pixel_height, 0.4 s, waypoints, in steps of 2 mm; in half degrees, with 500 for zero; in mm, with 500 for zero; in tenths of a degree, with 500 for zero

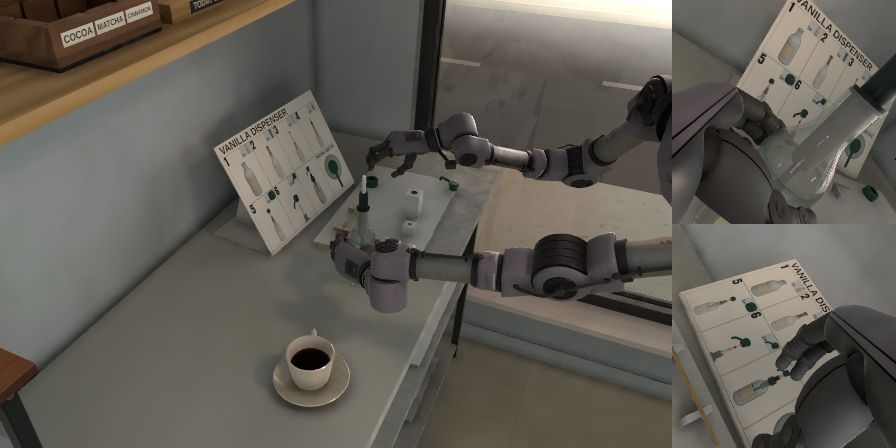R 124 768 1371, -51 82 24, -86 -48 -18, 59, tips 15 9 124, 24 84 125, 5 83 125, -11 40 66, -27 38 60. L 57 798 1096, 28 26 92, 96 0 -29, 57, tips 15 -11 124, 24 -82 125, 5 -84 125, -14 -84 122, -34 -77 109. Base. Camera 1694, 0 57 82, 100 0 0

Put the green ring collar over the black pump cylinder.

R380167446461524481499t500500500i500500500m500500500r500500500l500500500 L361240448500500500485t502469494i499517498m500511498r499504500l500501500 B500500500
